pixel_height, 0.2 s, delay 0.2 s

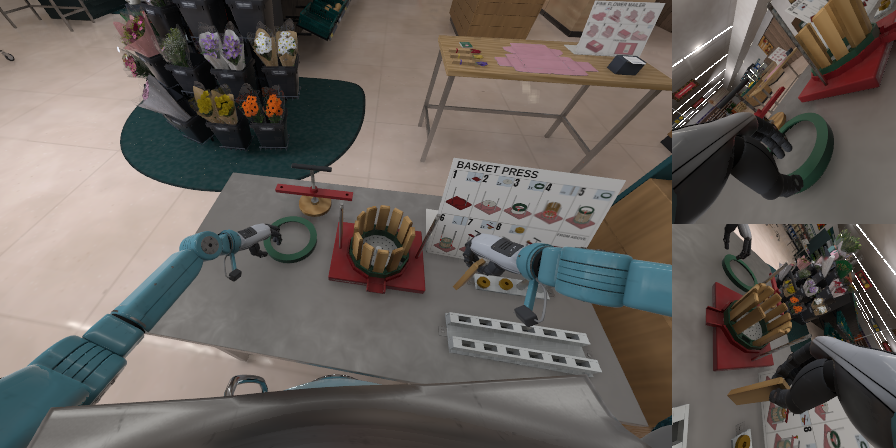R 316 493 259, 20 97 16, -51 -4 86, 7, tips 15 35 124, 24 57 126, 6 57 125. L -200 642 397, 15 97 18, -62 23 -75, 36, tips 15 -22 124, 24 -72 125, 7 -72 125. Base. Head -3 53. Camera 695, 0 80 60, 100 0 0

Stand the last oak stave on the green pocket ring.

R431243200501478500493t502516495i498491497m500493497 L269246054500500500501t500500500m500500500 B500500500
